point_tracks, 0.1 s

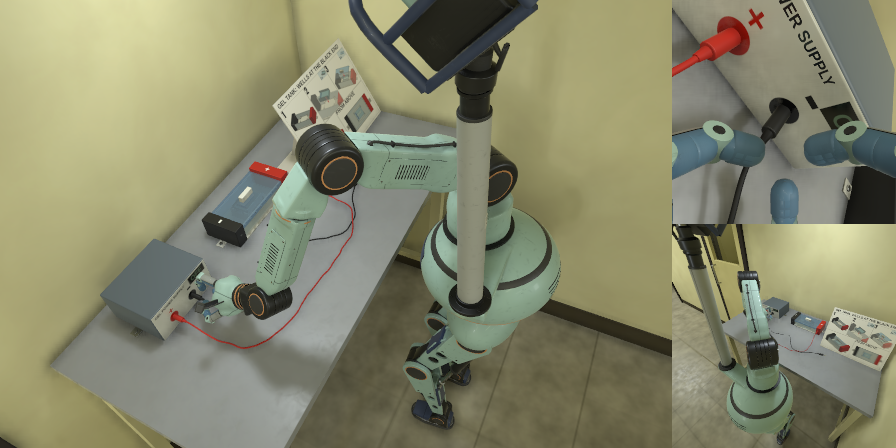R -321 174 1262, -71 6 70, 18 -95 26, 28, tips 0 -22 133, 20 11 133, -18 11 133. Base. Camera 1078, -9 -67 -74
0: (233.4, 295.0, 1.178)
1: (203.2, 302.5, 1.256)
2: (208.0, 283.7, 1.268)
3: (0.000, -0.022, 0.133)
4: (0.020, 0.011, 0.133)
5: (-0.018, 0.011, 0.133)
base: (0.000, 0.000, 0.000)

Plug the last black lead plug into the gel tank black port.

0: (243.6, 283.5, 1.173)
1: (215.5, 291.6, 1.256)
2: (221.3, 273.3, 1.270)
3: (0.000, -0.021, 0.132)
4: (0.019, 0.011, 0.133)
